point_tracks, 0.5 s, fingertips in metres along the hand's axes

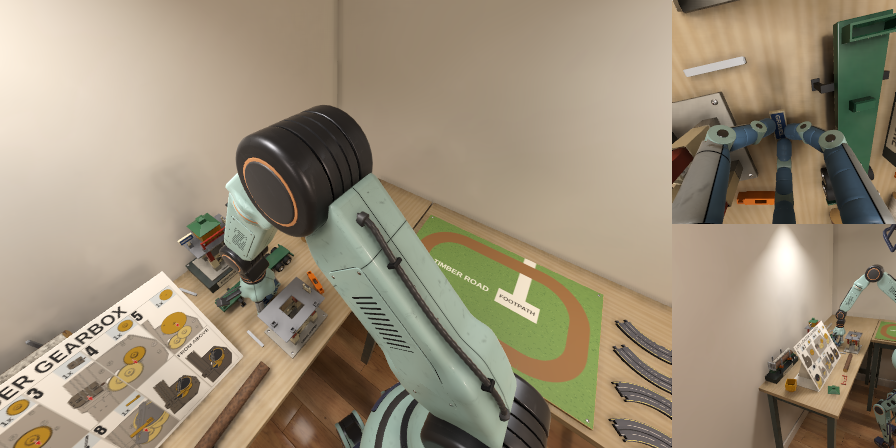R -207 216 731, -5 64 77, -18 -76 62, 13, tips 0 -20 146, 7 5 145, -13 8 145. Base. Camera 719, 0 -67 -74
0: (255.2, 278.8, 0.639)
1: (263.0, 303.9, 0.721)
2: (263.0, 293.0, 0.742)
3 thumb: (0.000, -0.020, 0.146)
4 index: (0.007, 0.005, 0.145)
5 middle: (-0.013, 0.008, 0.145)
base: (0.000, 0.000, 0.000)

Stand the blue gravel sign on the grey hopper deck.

0: (250.6, 264.5, 0.608)
1: (259.3, 290.2, 0.694)
2: (259.3, 283.5, 0.707)
3 thumb: (0.000, -0.014, 0.143)
4 index: (0.001, 0.000, 0.141)
5 middle: (-0.007, 0.004, 0.142)
